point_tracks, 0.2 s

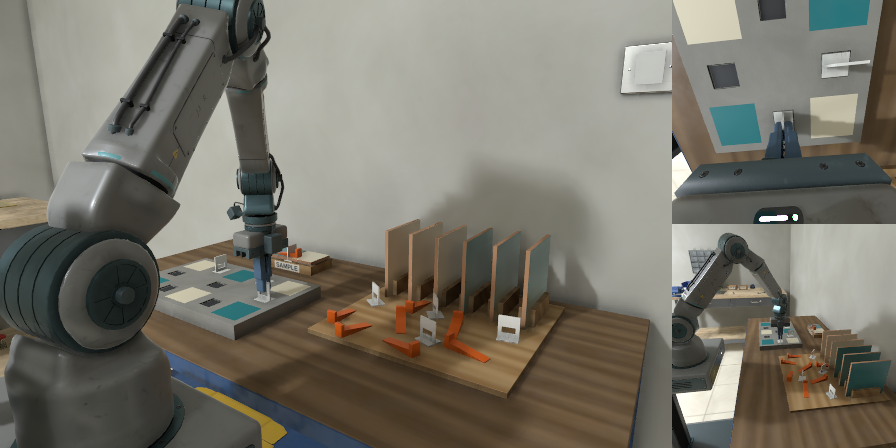R -151 127 953, 2 98 22, 60 -18 78, 2. Base. Camera 1202, -2 -98 -21
0: (259.7, 228.1, 0.926)
1: (258.8, 285.6, 0.944)
2: (266.4, 282.6, 0.961)
base: (0.000, 0.000, 0.000)

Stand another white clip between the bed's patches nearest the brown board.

0: (259.7, 228.1, 0.926)
1: (259.2, 285.5, 0.945)
2: (266.1, 282.7, 0.961)
